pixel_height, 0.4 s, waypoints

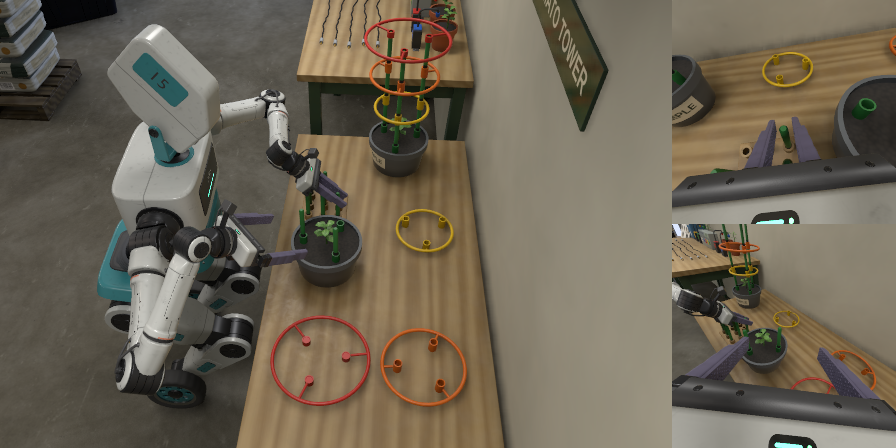R -129 989 885, 65 52 55, 62 5 -78, 128. L 13 1228 1254, 72 69 -6, -8 0 -100, 30. Base. Camera 1333, 0 73 68, 100 1 0

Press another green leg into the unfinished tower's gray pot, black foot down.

R283235344 L342201093500501500500 B500500500
